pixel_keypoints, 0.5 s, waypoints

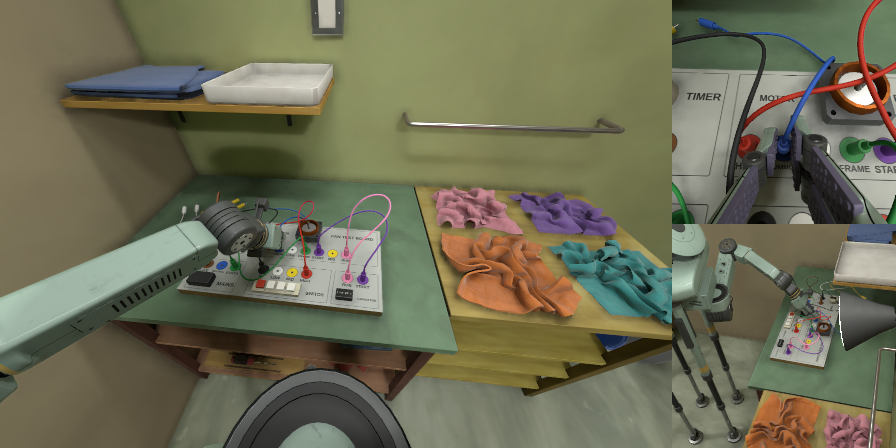R -162 46 615, 7 16 98, 99 6 -8, 12. Base. Camera 514, 0 -73 -68

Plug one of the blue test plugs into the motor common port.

R423516506437524503445525504 B500500500
